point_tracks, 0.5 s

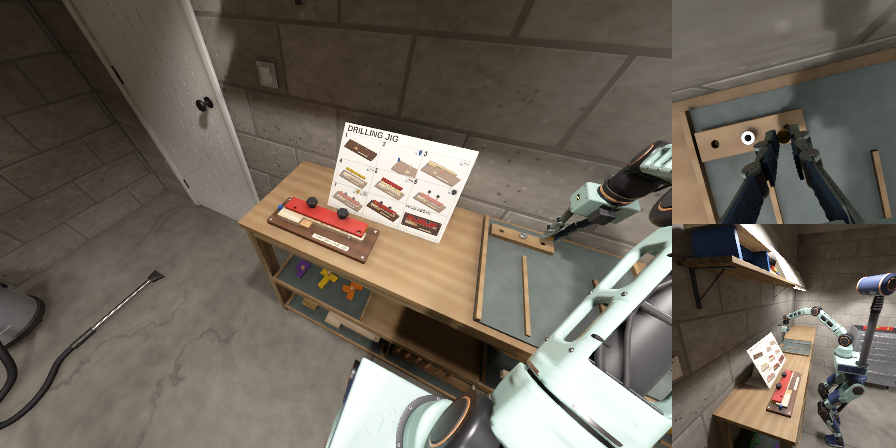R 661 30 676, 7 54 84, 90 32 -28, 17. Base. Camera 609, 0 -66 -75
0: (589.3, 209.6, 0.575)
1: (547.0, 230.8, 0.681)
2: (561.4, 234.9, 0.670)
base: (0.000, 0.000, 0.000)

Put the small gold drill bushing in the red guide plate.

0: (557.1, 202.5, 0.542)
1: (519.5, 226.5, 0.647)
2: (530.9, 229.8, 0.639)
